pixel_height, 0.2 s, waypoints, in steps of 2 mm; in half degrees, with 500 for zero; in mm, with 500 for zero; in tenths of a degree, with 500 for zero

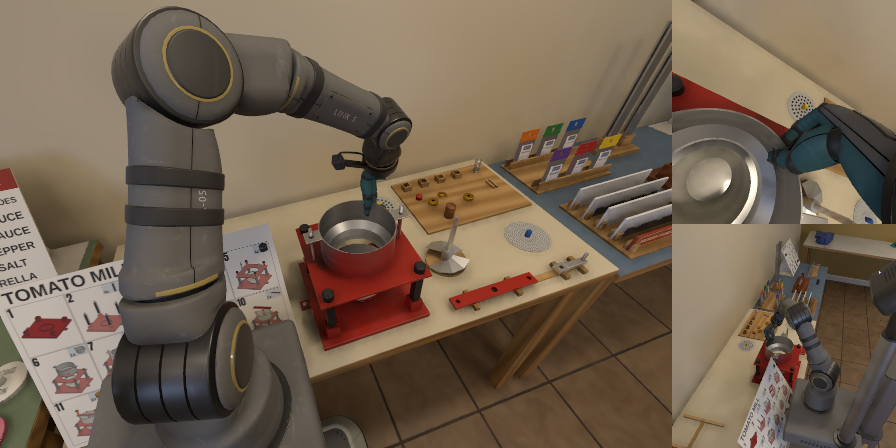R 41 442 515, -7 94 -32, 1 33 95, 0, tips 15 35 104, 16 45 102, 1 43 103. Base. Camera 1409, -4 68 73, 100 6 0

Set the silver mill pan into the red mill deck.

R366209483499500500500t502528485i501484491m503489493
